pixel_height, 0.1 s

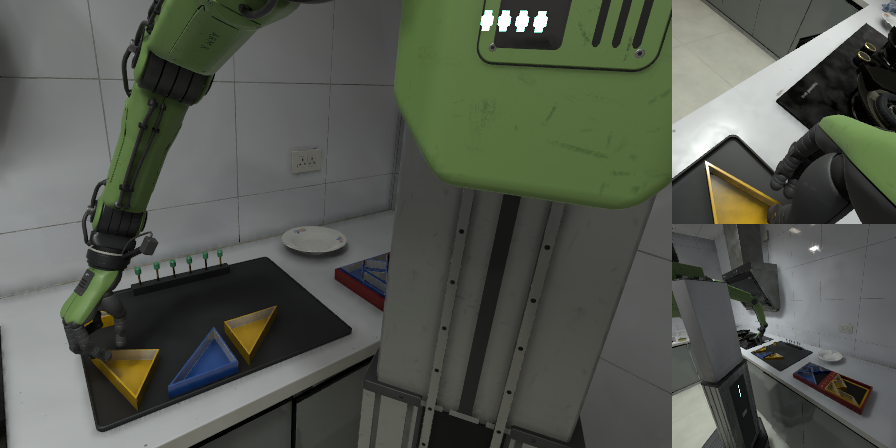R -356 470 584, 23 97 11, -62 23 -75, 13, tips 15 33 124, 24 61 125, 7 61 125, -10 40 66. Base. Camera 550, 2 36 93, 100 -6 0

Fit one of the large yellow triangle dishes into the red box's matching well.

R111344080500500500499t500500500i500500500m500500500r500500500 B501500516
